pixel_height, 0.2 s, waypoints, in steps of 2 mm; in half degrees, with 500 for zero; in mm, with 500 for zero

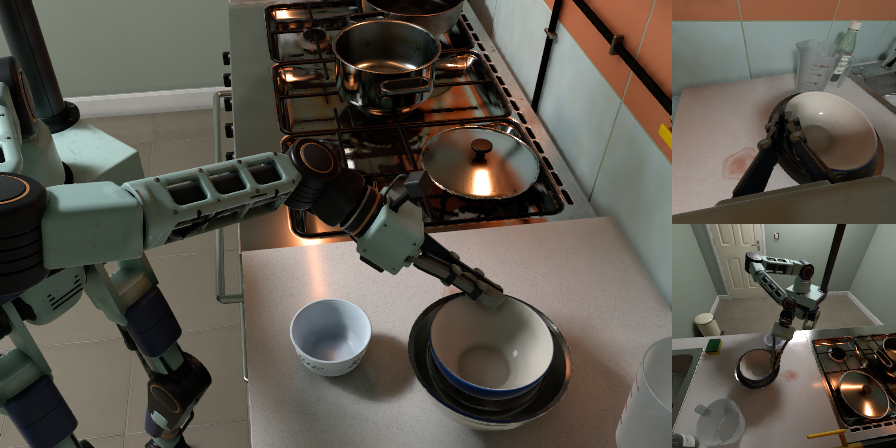R 192 678 594, 83 51 -23, -9 -29 -95, 4. Camera 1705, 0 68 73, 100 0 0

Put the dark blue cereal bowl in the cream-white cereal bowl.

R484298507499500500496
